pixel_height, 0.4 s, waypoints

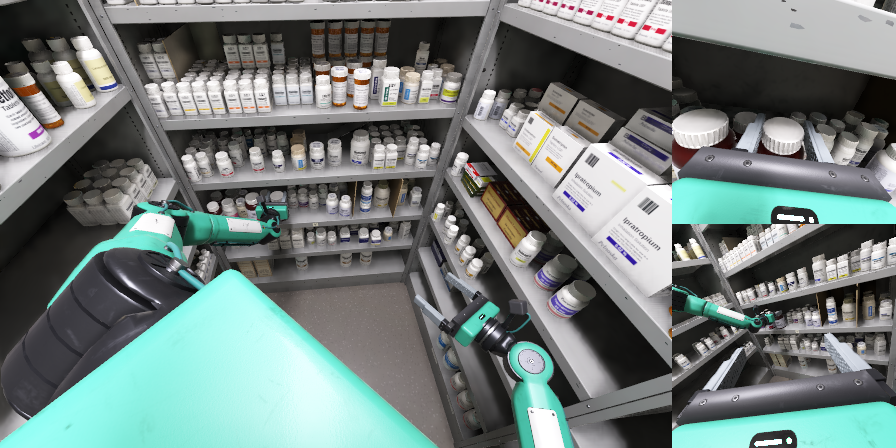R 234 568 327, -60 7 80, 80 15 59, 110. L -233 697 818, 0 7 100, 100 0 0, 52. Camera 810, 0 73 69, 100 0 0

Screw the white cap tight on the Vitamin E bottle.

R435288242500500500500 L276197102497539500488
